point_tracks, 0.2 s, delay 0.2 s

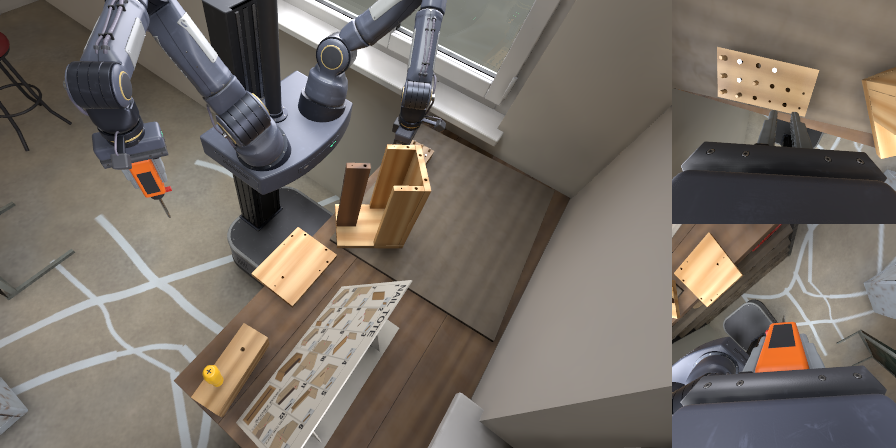R -383 -94 749, -9 53 84, -92 28 -28, 42. L 217 -239 1182, 0 48 88, -45 78 -43, 19. Base. Camera 970, 9 -53 -84
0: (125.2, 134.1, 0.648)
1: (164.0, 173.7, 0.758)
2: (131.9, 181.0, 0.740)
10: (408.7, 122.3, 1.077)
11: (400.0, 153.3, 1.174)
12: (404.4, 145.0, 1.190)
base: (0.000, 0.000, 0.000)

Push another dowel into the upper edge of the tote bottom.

0: (125.0, 133.4, 0.647)
1: (161.3, 173.7, 0.755)
2: (134.3, 179.9, 0.741)
10: (427.5, 119.0, 1.124)
11: (413.7, 149.8, 1.216)
12: (419.2, 143.4, 1.234)
base: (0.000, 0.000, 0.001)
